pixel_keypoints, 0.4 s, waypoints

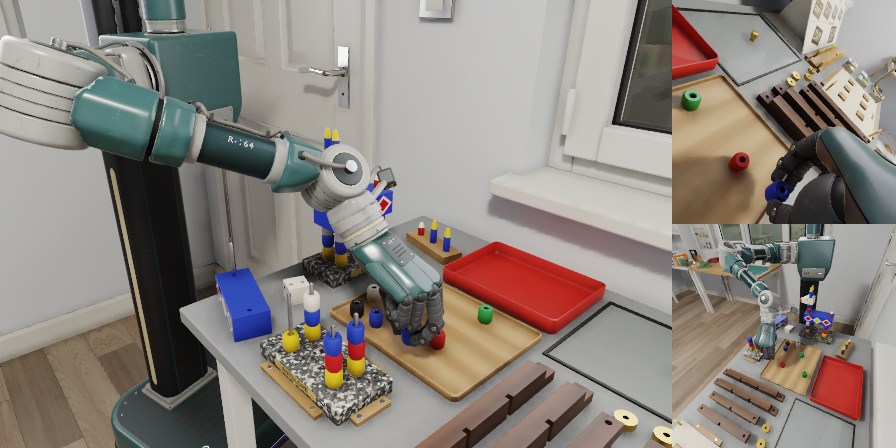R 96 139 668, 2 91 42, 82 22 -53, 13, tips 15 33 124, 24 63 125, 6 60 125, -10 40 61, -21 40 55. Camera 457, -1 -91 -41

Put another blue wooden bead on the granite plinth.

R511469465505595462518602472t501510497i499494498m500495498r500501497l500500499
